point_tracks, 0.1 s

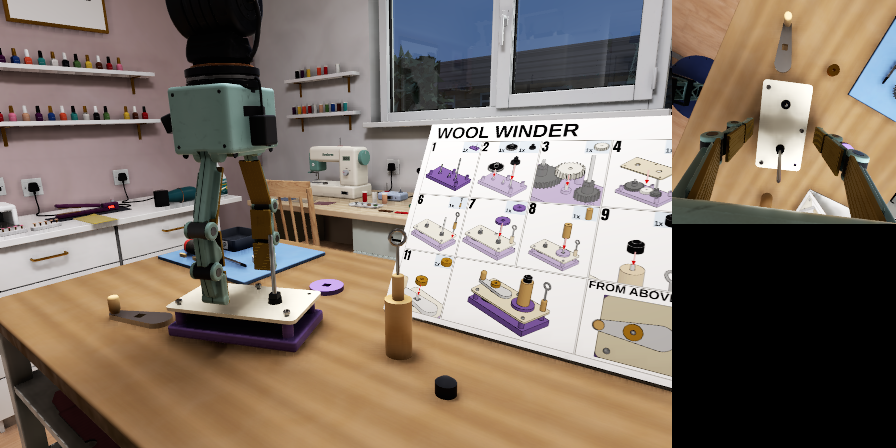R -128 65 591, 4 97 23, 33 -23 92, 116. Base. Camera 270, -4 -97 -22
0: (232.7, 183.4, 0.564)
1: (212.0, 289.3, 0.529)
2: (264.9, 256.0, 0.653)
base: (0.000, 0.000, 0.000)

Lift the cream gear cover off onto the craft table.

0: (233.5, 184.1, 0.564)
1: (212.5, 289.9, 0.528)
2: (265.5, 257.1, 0.653)
